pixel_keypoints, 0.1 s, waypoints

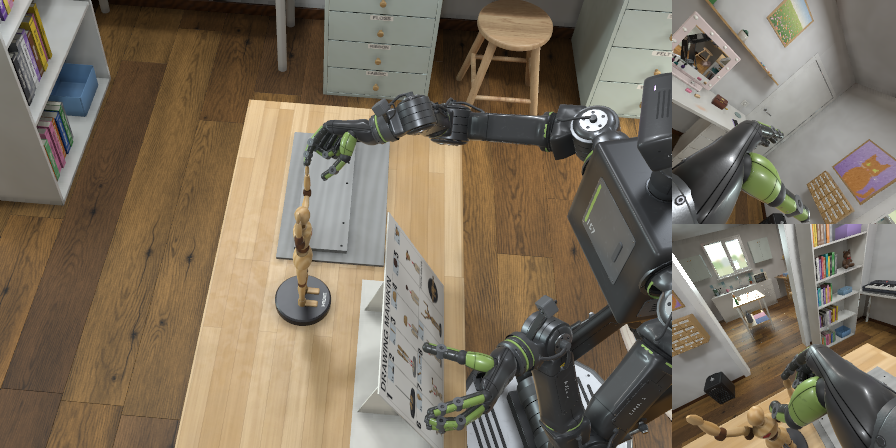R -37 -113 1610, -57 81 16, -70 -58 42, 21, tips 15 22 124, 15 72 125, 6 43 74, -10 40 66, -22 39 59. L 146 238 1229, -100 -5 -2, 2 -73 68, 96, tips 15 12 123, 21 -106 124, 4 -106 125, -13 -107 122, -28 -104 102. Base. Camera 1599, 3 -61 -79

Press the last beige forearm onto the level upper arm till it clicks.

R515341504489425503473406505t500499500i500500500m500500500r500501500l500500500 L672737500 B500500500
